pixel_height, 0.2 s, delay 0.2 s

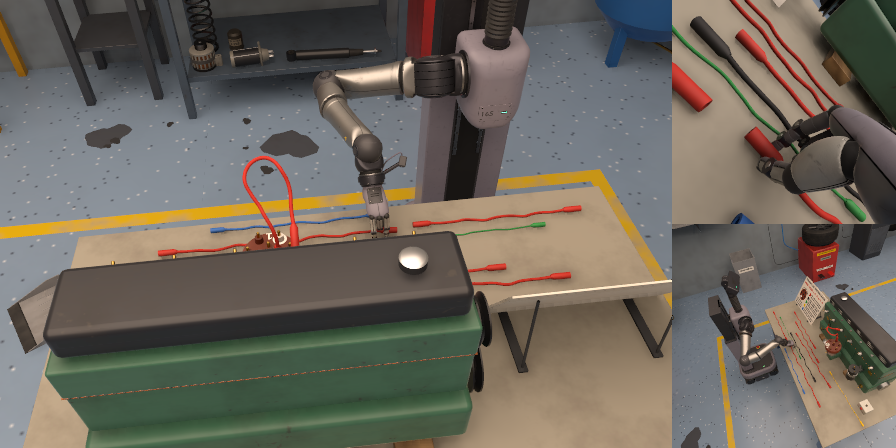R 74 1089 1027, 7 100 1, 10 0 -100, 0, tips 19 33 104, 18 57 107, 4 29 64, -11 64 102. Base. Camera 1102, -3 72 69, 100 4 0

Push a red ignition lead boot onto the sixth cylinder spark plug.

R382226014t502504499i500496499m500500500r500500499 B500500500
